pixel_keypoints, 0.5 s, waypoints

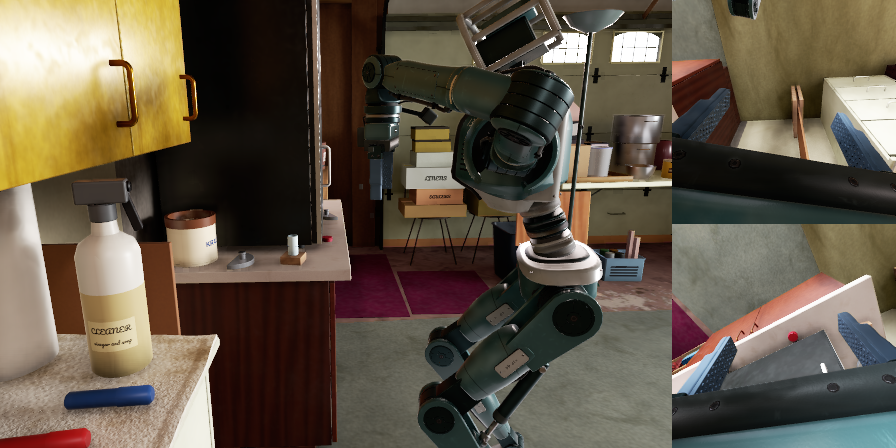R 158 -272 1517, 1 97 24, -26 24 -94, 110. L 87 -70 895, 1 97 24, -26 24 -94, 110. Base. Camera 462, -1 -97 -24

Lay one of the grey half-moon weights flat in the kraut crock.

R548316500 L545348500 B507437522
